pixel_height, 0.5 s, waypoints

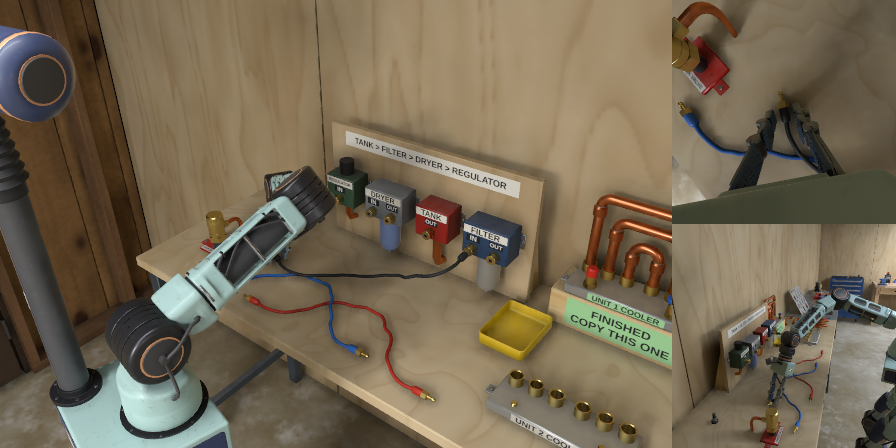R -201 962 1432, -15 92 36, 93 0 37, 31. Base. Camera 992, -2 52 85, 100 4 0

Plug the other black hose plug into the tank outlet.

R276254024500500500500 B500500500
